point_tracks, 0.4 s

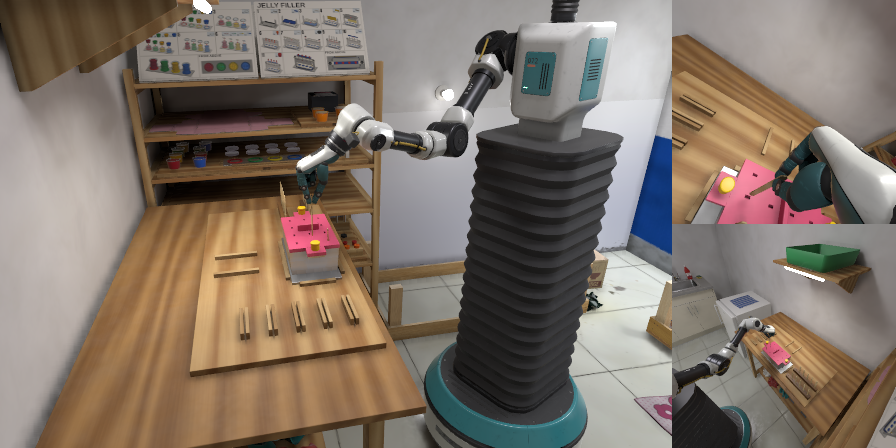R -63 -64 1181, -5 93 35, -99 -2 -10, 0, tips 15 39 124, 17 51 125, 6 45 62, -10 43 56, -21 41 52. Base. Camera 630, -2 -92 -39
0: (311.6, 151.2, 1.139)
1: (314.0, 197.9, 1.182)
2: (306.1, 197.7, 1.180)
3: (0.015, 0.039, 0.124)
4: (0.017, 0.051, 0.125)
5: (0.006, 0.045, 0.062)
6: (-0.010, 0.043, 0.056)
7: (-0.021, 0.041, 0.052)
base: (0.000, 0.000, 0.000)

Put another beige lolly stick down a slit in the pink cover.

0: (311.8, 158.0, 1.146)
1: (314.3, 204.1, 1.190)
2: (306.5, 204.0, 1.188)
3: (0.016, 0.047, 0.121)
4: (0.018, 0.042, 0.122)
5: (0.007, 0.045, 0.062)
7: (-0.020, 0.041, 0.052)
